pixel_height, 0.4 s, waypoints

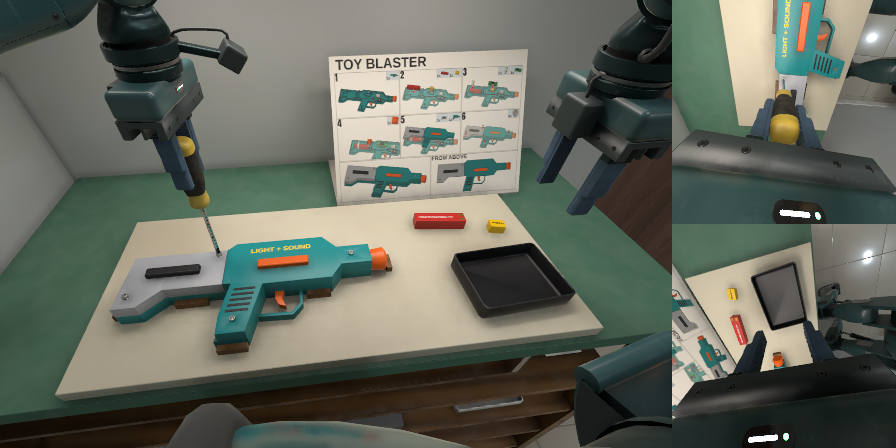R 277 237 316, 1 100 0, 12 0 -99, 52. L -190 235 350, 0 100 -1, -2 -1 -100, 29. Base. Head -19 43. Camera 459, 0 68 73, 100 0 0

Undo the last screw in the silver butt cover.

R563187222 L187172222500389499472 B500500500
